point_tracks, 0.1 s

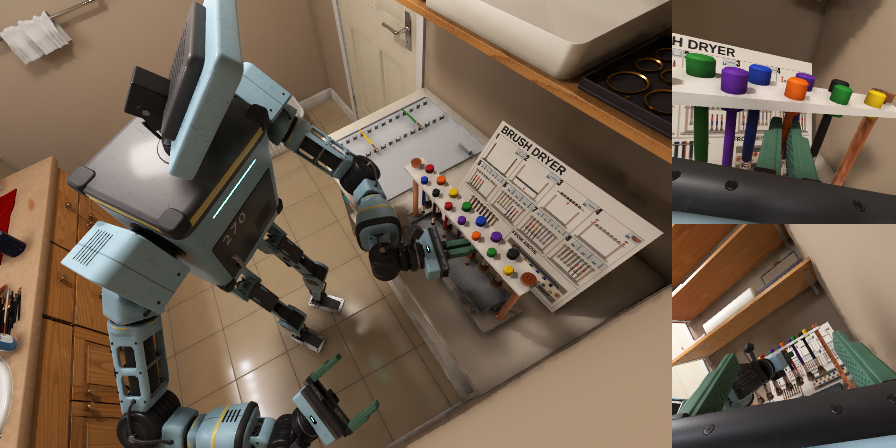R 34 312 621, 67 -70 -26, 66 71 -24, 99. L 318 49 730, 98 -19 -11, 10 83 -55, 7. Base. Camera 906, -20 -53 -82
0: (312.9, 415.7, 0.652)
1: (332.7, 357.3, 0.636)
2: (373.6, 408.5, 0.607)
10: (420.9, 254.0, 0.743)
11: (475.4, 249.5, 0.723)
12: (471.3, 239.5, 0.738)
base: (0.000, 0.000, 0.000)

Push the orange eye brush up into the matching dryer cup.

0: (312.6, 415.6, 0.652)
1: (332.4, 357.2, 0.636)
2: (373.3, 408.4, 0.607)
10: (419.9, 254.6, 0.744)
11: (473.7, 248.8, 0.726)
12: (470.8, 241.3, 0.737)
